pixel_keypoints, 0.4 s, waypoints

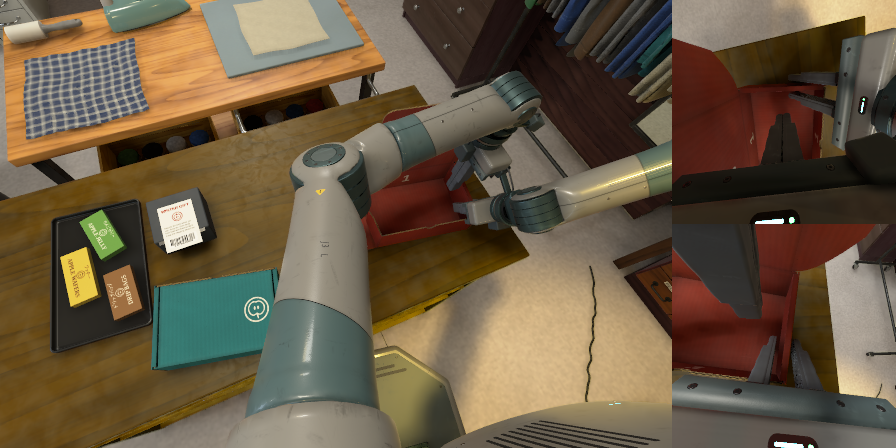R 325 -46 861, -12 -8 99, 97 -21 10, 26. L 275 -94 793, -4 42 91, 33 86 -38, 0. Base. Camera 781, 5 -42 -91

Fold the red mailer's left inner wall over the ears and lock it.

R652455485619466488636461487 L605403476592457479583444479 B500500500
